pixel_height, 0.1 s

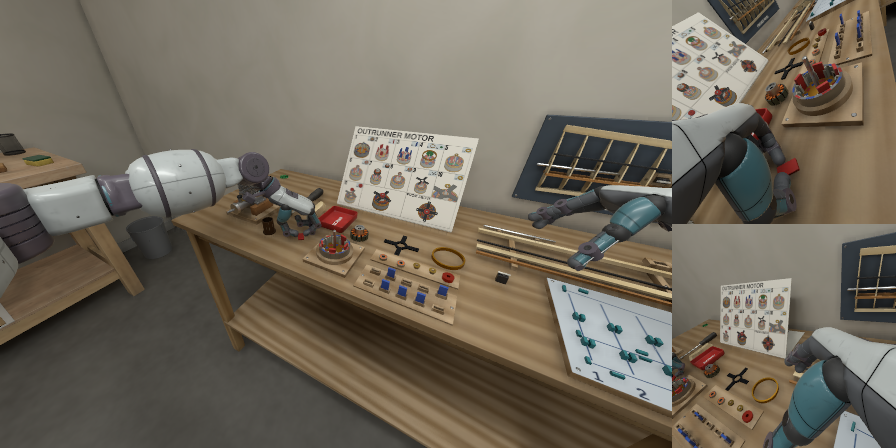R 414 261 367, -66 74 15, 24 1 97, 119, tips 21 -14 152, 30 130 154, 6 130 155. L -110 444 630, 2 100 1, -98 2 -18, 3, tips 24 -40 133, 27 -74 135, 9 -54 86. Base. Head 29 32. Camera 438, 0 54 84, 100 0 0

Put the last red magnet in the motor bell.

R557235177t500500500i500500500m500500500 L300234000500500500497t501497499i501503499m500500497 B500500500 E500500
